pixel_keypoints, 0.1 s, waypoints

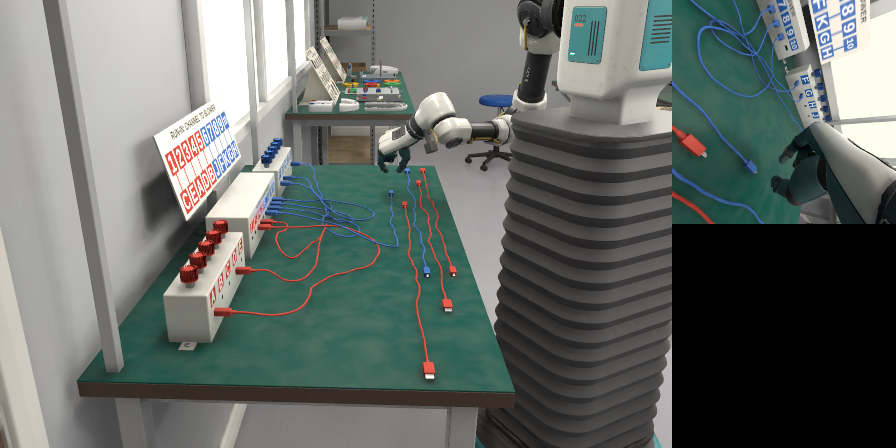R 152 -149 1625, 4 61 79, -100 -1 6, 10, tips 15 30 124, 15 64 125, 7 44 74, -10 40 66, -21 39 59. Base. Camera 507, -1 -94 -35

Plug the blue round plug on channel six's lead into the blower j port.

R556369499561417499548417500t501499500i500500500m500499500r500500500l500500500 B500500500
